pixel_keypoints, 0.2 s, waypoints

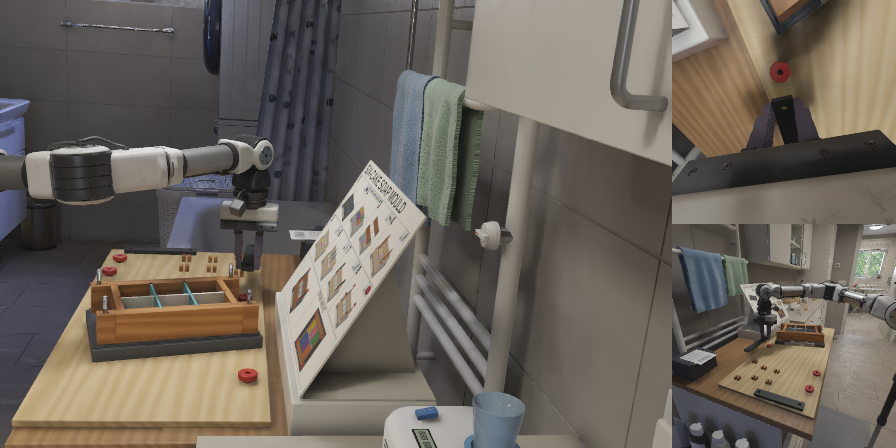R -177 78 1516, -7 97 25, -100 -6 -6, 25. Camera 552, 7 -97 -25

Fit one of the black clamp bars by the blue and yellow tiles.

R415458479418546480407545481
